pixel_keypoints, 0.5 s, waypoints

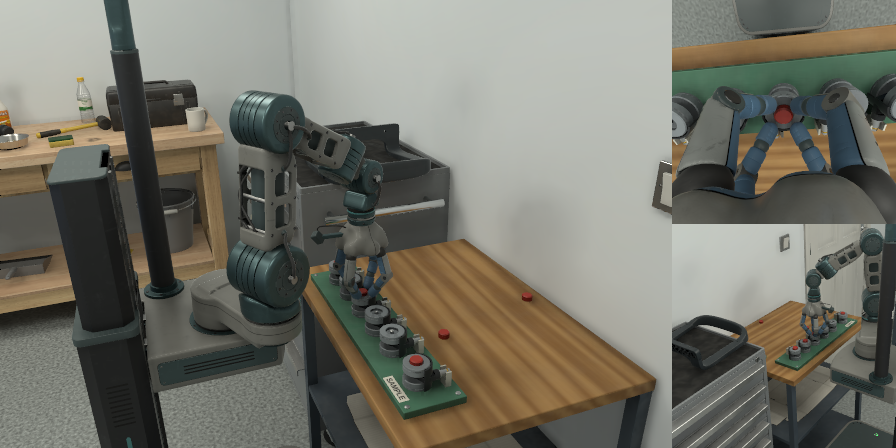R 59 140 1298, 3 92 39, 52 -35 78, 30, tips 0 -25 156, 24 0 156, 0 24 157, -25 0 156. Base. Camera 714, -3 -92 -39

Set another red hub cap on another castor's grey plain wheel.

R526508492522591490534574494t500497500i504500501m500504500r496500501 B500500500
